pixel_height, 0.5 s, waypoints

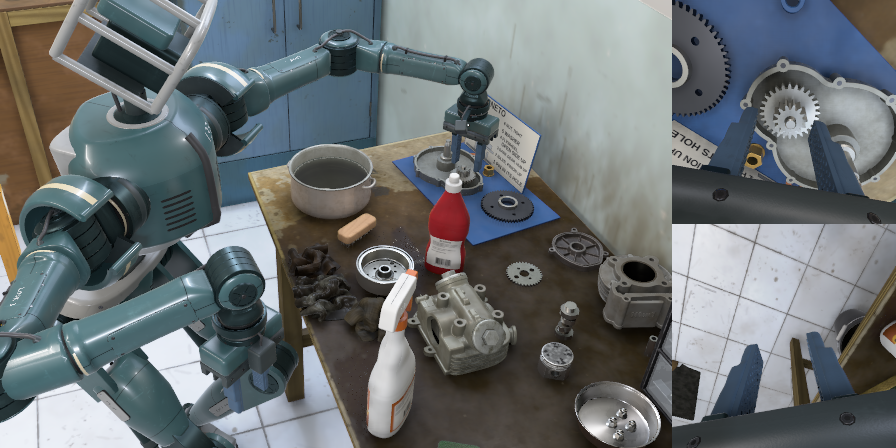R -119 823 686, 1 100 -1, 61 0 80, 40. L 294 928 1429, 1 100 0, -79 1 62, 46. Base. Camera 1001, 0 61 79, 100 0 0

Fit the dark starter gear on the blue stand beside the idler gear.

R248391178 L509182071507553491512 B500500500
